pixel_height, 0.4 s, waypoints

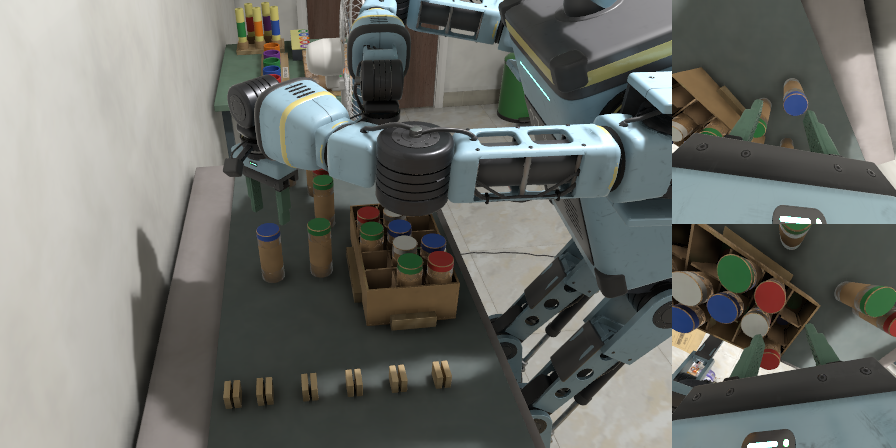R 67 581 950, 0 100 0, -77 0 64, 58. L -135 568 846, 1 100 0, -77 1 64, 58. Base. Camera 752, -2 58 81, 100 3 0

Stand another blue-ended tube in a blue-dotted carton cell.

R331153174 L266215158501500501500 B500500500
